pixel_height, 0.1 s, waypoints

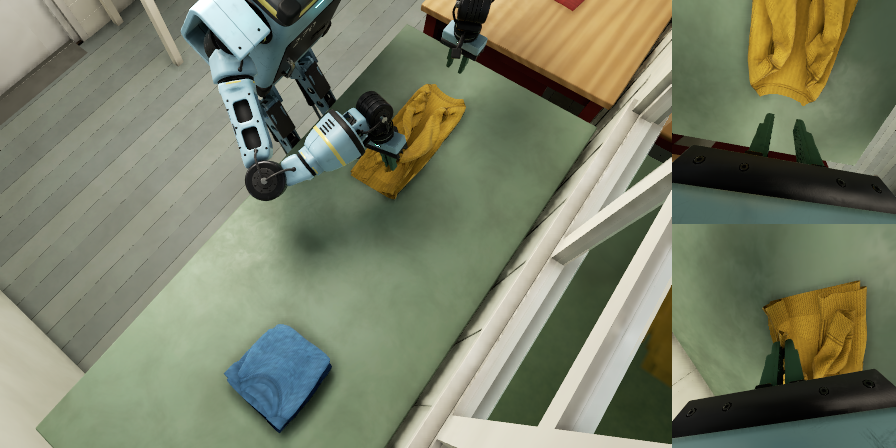R 120 1099 611, 26 95 -19, -77 32 56, 5. L 317 1050 907, 0 100 0, -79 0 61, 28. Base. Camera 1180, -3 93 37, 100 3 0

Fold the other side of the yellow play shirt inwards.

R386163074499503497495 L455064130500500500500 B500499500
